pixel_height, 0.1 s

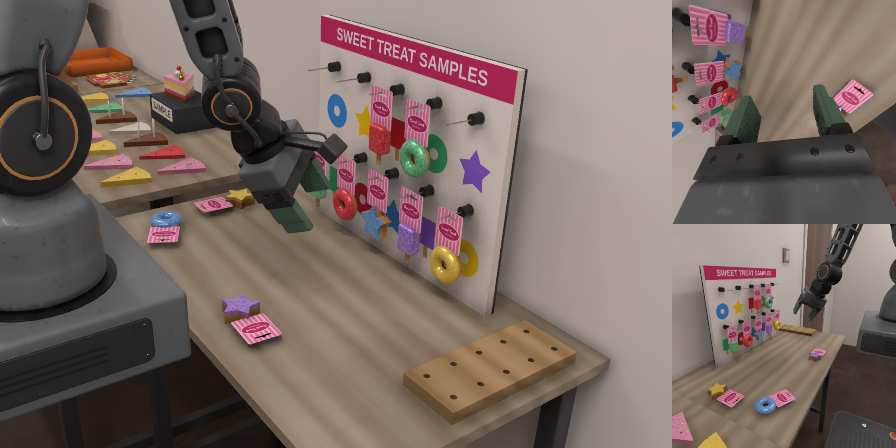R -30 393 883, 46 85 24, -28 40 -87, 66. Camera 571, 1 43 90, 100 -3 0

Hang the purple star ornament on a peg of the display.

R297217163500511516500
